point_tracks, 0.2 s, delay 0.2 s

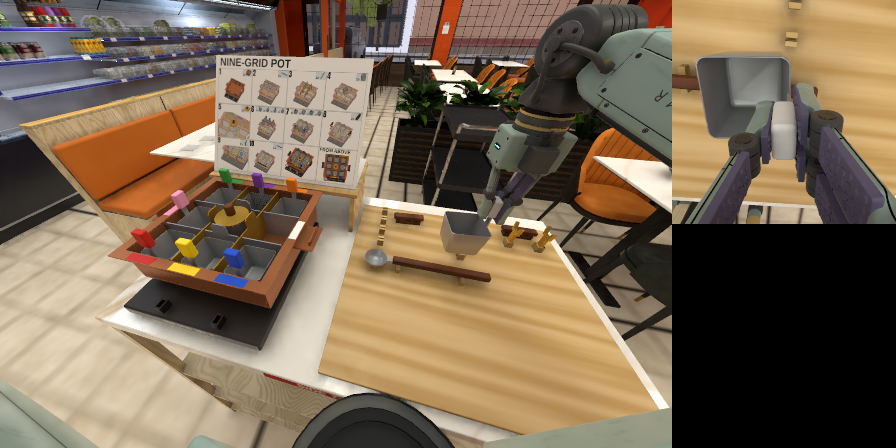R 296 -27 425, 1 76 65, 99 10 -13, 13. Base. Camera 1343, 0 -76 -65
0: (525.9, 147.0, 0.347)
1: (481.8, 208.1, 0.427)
2: (500.4, 209.7, 0.423)
base: (0.000, 0.000, 0.000)

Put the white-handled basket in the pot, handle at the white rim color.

0: (468.8, 134.0, 0.338)
1: (437.3, 199.1, 0.417)
2: (448.5, 200.3, 0.415)
